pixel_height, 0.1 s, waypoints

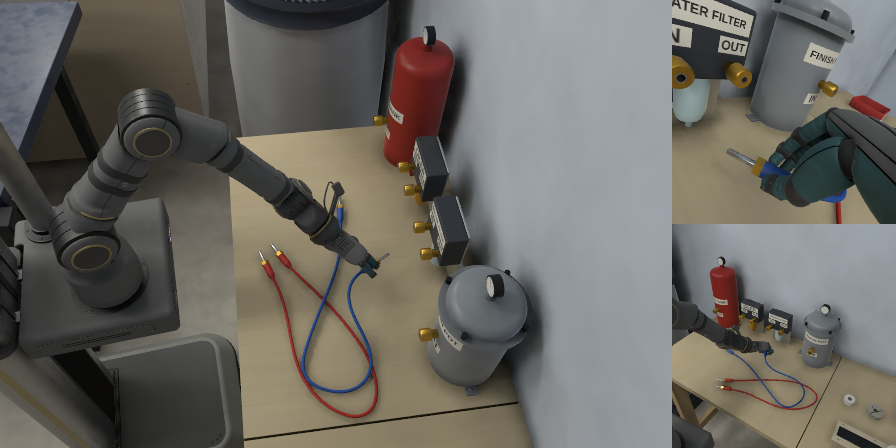R 98 1057 632, 46 88 12, 56 -19 -81, 10, tips 13 28 104, 18 50 105, 3 51 106. Base. Camera 1130, 2 82 57, 100 -3 0

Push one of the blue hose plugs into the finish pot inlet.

R369283081500518501490t501510497i500494498m501495498 B500500500
